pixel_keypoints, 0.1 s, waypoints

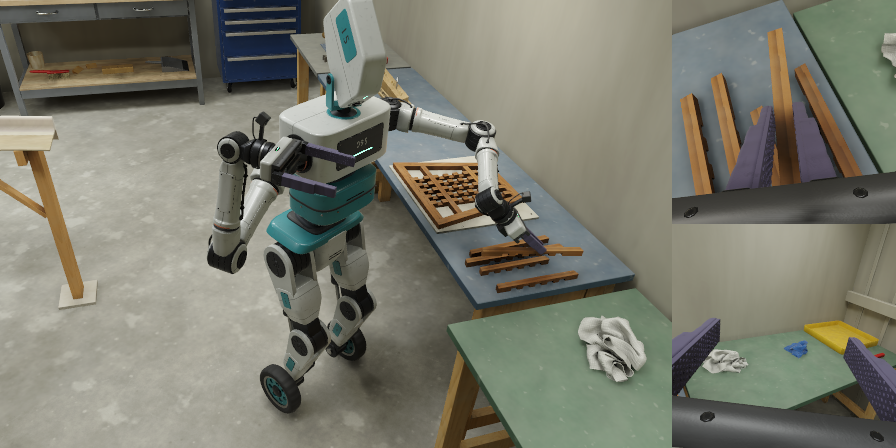R 10 -107 1243, 94 27 -19, -32 55 -77, 128. L 624 70 1728, 72 54 44, 5 59 -81, 19. Base. Camera 1130, 4 -81 -58

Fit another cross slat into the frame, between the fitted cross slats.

R453406500513403500493451500 L675480504699520500699515491 B501500500
